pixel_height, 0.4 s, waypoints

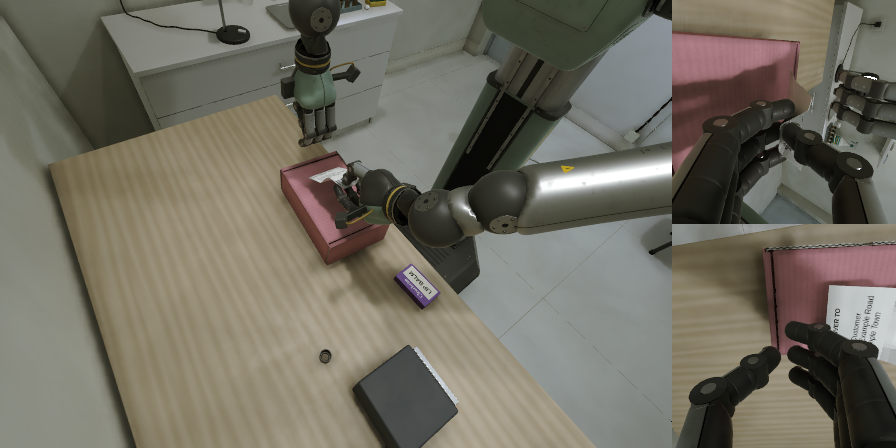R -12 448 532, 0 100 1, 52 1 -85, 5, tips 0 -12 145, 23 10 146, 0 11 147, -23 10 146. L 69 463 410, -42 57 71, -28 -82 49, 0, tips 0 7 144, 23 -1 145, 0 -6 147, -23 -1 145. Base. Camera 625, 8 82 56, 100 -10 0

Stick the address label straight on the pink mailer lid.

R313138166499499500501t500500501i500500500m500500500r500500500 L349189148t500494497i500500500m500513494r500500500 B500501499
